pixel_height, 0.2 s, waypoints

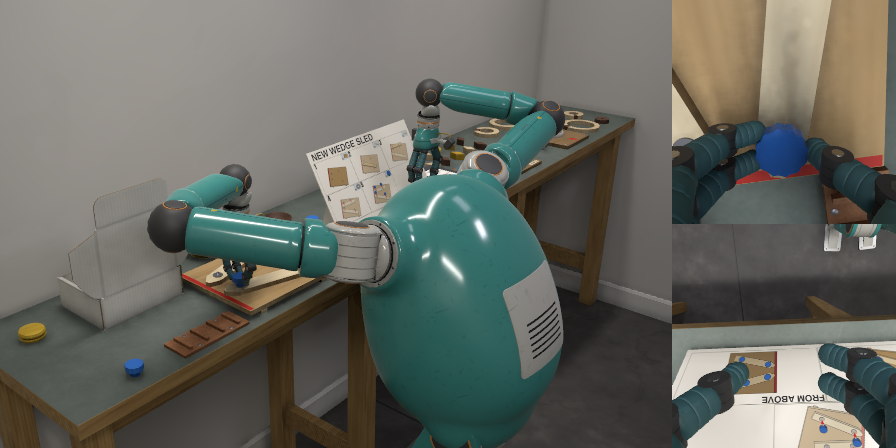R 237 696 1901, 0 100 0, -65 0 -76, 49, tips 0 -34 146, 12 32 147, -12 32 147. L -223 805 1557, 0 100 0, 60 0 -80, 26, tips 0 22 145, 12 -21 146, -12 -22 146. Base. Camera 865, 0 40 92, 100 0 0

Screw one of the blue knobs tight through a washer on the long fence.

R424179168500500500501t500500500i500500500m500500500 L239275058500493500485t500476490i500518494m500517494 B500500500
